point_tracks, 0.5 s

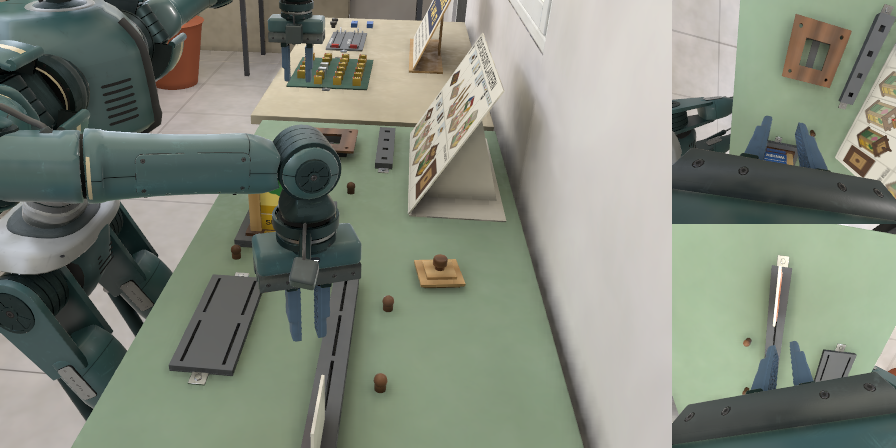R -32 118 731, -1 86 51, -97 12 -22, 18. L -81 -315 1340, -1 86 51, 99 6 -9, 34. Base. Camera 621, 1 -86 -51
0: (305.3, 237.2, 0.671)
1: (323.1, 322.8, 0.736)
2: (291.0, 327.9, 0.727)
10: (295.6, 16.2, 1.279)
11: (309.6, 74.8, 1.338)
12: (284.5, 73.8, 1.343)
base: (0.000, 0.000, 0.000)

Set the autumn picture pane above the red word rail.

0: (316.1, 290.4, 0.631)
1: (334.6, 380.9, 0.689)
2: (300.2, 378.3, 0.693)
10: (295.7, 16.2, 1.280)
11: (309.5, 74.9, 1.338)
12: (284.5, 73.9, 1.343)
